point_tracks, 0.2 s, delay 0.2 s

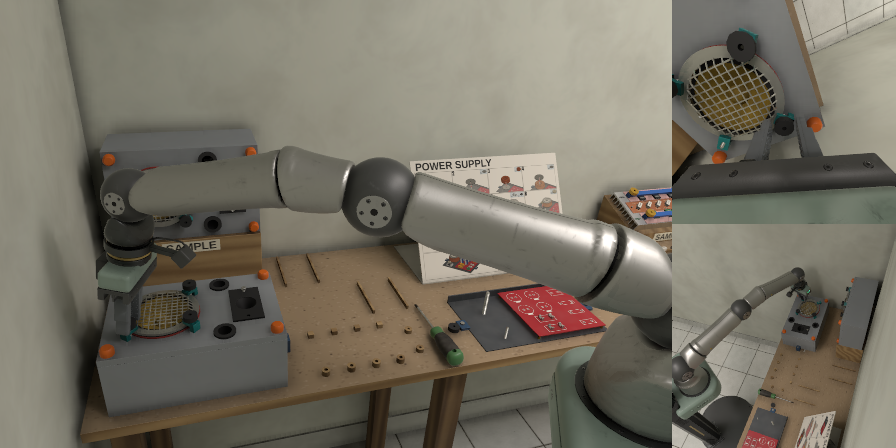R -338 156 811, -19 88 43, -4 43 -90, 30. Base. Camera 670, 4 -89 -45
0: (128.3, 255.6, 0.759)
1: (133.9, 309.5, 0.834)
2: (120.9, 328.2, 0.788)
base: (0.000, 0.000, 0.000)

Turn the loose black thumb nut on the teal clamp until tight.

0: (128.5, 254.8, 0.759)
1: (132.4, 308.7, 0.833)
2: (122.2, 327.7, 0.788)
